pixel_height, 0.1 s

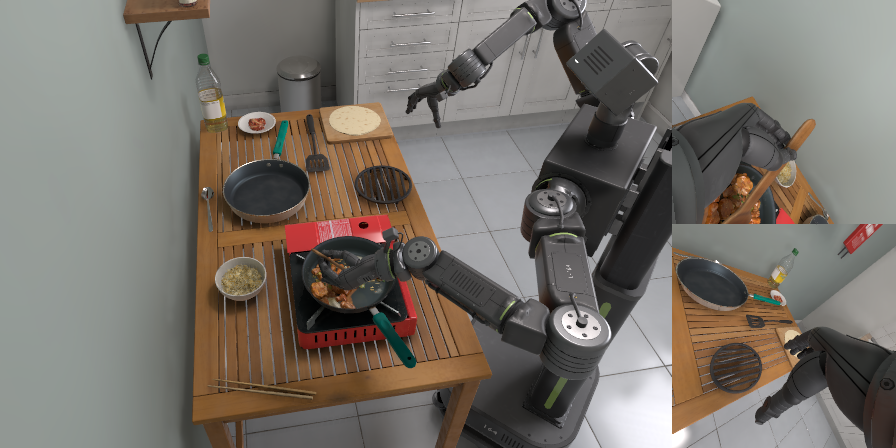R 230 807 1209, 0 100 0, -70 0 72, 81, tips 13 -10 103, 18 89 104, 3 90 105, -11 90 102, -24 88 86. L -30 808 710, -74 10 66, 57 -42 71, 0, tips 13 -31 104, 18 -43 104, 3 -42 105, -10 -40 101, -24 -72 92. Camera 1108, 0 71 71, 100 1 0

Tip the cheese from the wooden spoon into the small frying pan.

L323257300500500500500t504462476i498521488m501512493r501504498l501500500
